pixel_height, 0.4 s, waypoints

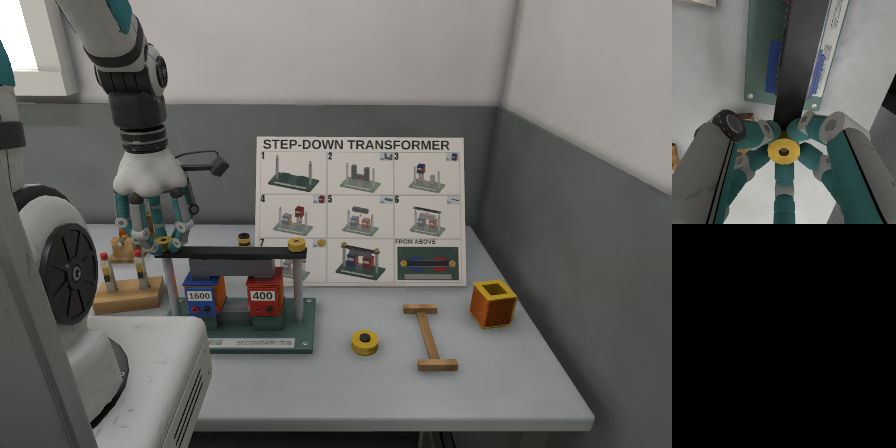R -267 319 599, 0 100 0, -70 0 -71, 22, tips 0 -19 145, 18 -7 146, 11 16 146, -11 16 145, -19 -5 146. Base. Camera 486, 0 43 90, 100 -1 0

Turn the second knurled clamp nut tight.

R162239168501595500484t500515491i480508487m486481486r511483488l523506485 B500500500
